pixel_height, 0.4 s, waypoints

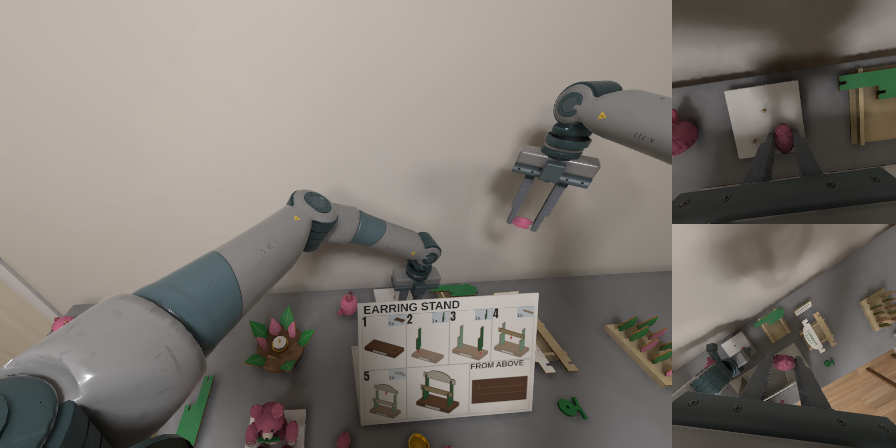R 444 362 494, -1 100 0, 80 0 -60, 38. L 229 717 505, 0 100 0, 100 0 7, 30. Base. Camera 748, 0 60 80, 100 0 0

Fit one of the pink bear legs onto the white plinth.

R522220386500500500490 L407306035500500500510 B500500500
